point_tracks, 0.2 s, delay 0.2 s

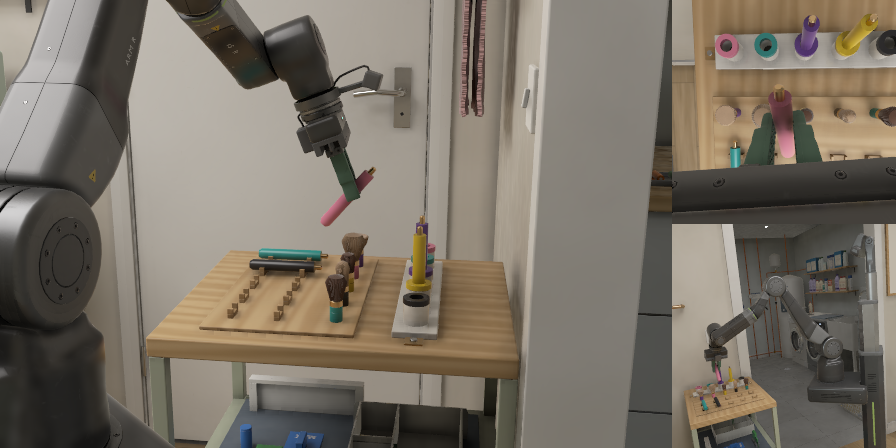R 24 -51 1220, 35 91 24, -7 28 -96, 16. Base. Camera 416, 0 -97 -25
0: (322.4, 114.0, 1.191)
1: (351.3, 186.3, 1.237)
2: (350.1, 192.2, 1.202)
base: (0.000, 0.000, 0.000)

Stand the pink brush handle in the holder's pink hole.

0: (338.5, 121.9, 1.232)
1: (386.7, 181.3, 1.266)
2: (387.1, 184.3, 1.247)
